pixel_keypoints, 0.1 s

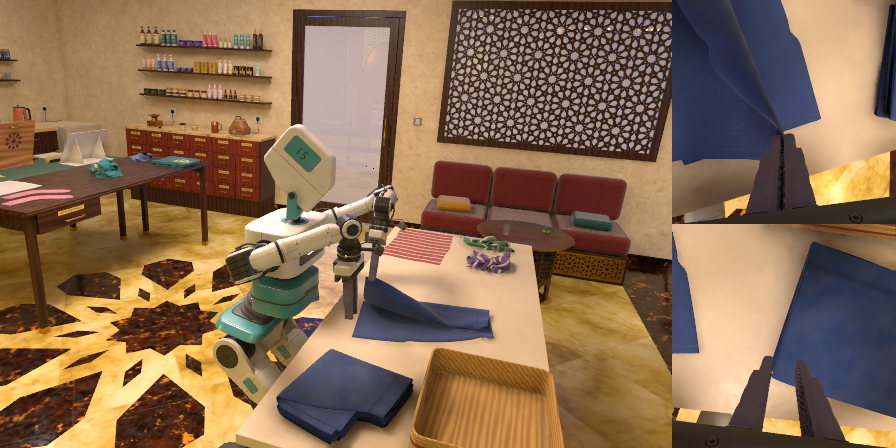R 44 256 1410, 3 96 28, -34 27 -90, 26. L 128 189 1719, -15 99 -5, -23 -8 -97, 3. Base. Camera 857, 5 -95 -30

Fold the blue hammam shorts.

R514572501 L541526507536576504536576510 B500500484
